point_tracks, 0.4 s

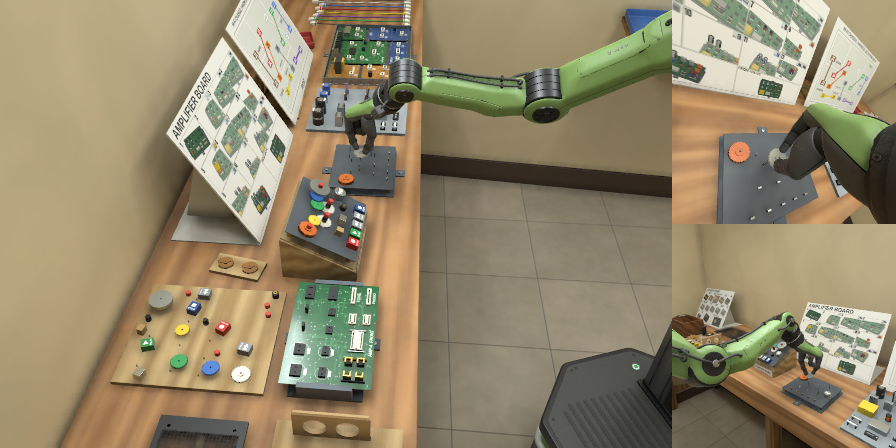R 56 -175 1471, 2 77 64, -73 -43 53, 5, tips 15 33 124, 16 60 125, 7 44 64, -10 42 57. Base. Camera 894, -2 -77 -64
0: (359.9, 99.0, 1.394)
1: (363.8, 148.0, 1.465)
2: (355.7, 144.1, 1.478)
3: (0.015, 0.033, 0.124)
4: (0.016, 0.060, 0.125)
5: (0.007, 0.044, 0.064)
6: (-0.010, 0.042, 0.057)
base: (0.000, 0.000, 0.000)

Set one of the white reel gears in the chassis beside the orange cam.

0: (357.7, 108.3, 1.402)
1: (361.2, 156.2, 1.474)
2: (354.4, 153.1, 1.484)
3: (0.015, 0.039, 0.122)
4: (0.016, 0.055, 0.123)
